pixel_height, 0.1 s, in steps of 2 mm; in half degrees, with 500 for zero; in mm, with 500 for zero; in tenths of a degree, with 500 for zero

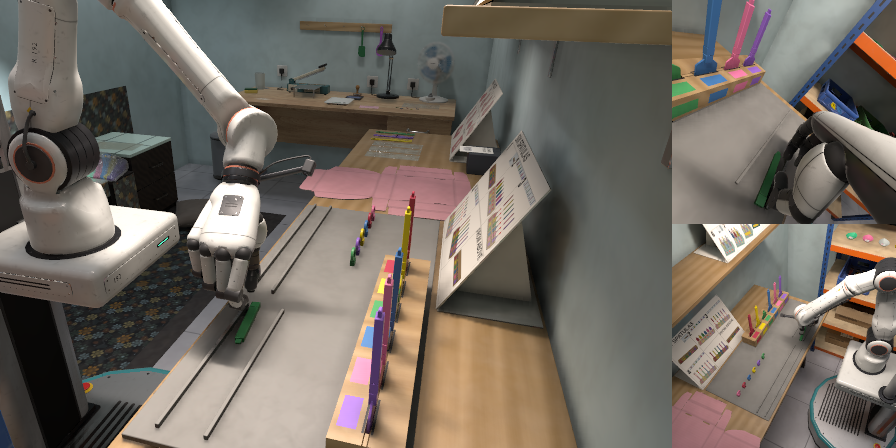R -143 454 673, 0 100 -1, -12 -1 -99, 11, tips 25 44 155, 25 90 157, 9 62 105, -14 57 93, -31 55 84. Base. Camera 1315, 1 42 91, 100 -3 0

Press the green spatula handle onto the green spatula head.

R244300427501500501501t500500500i500500500m500500499r500500500l500500500 B500500500
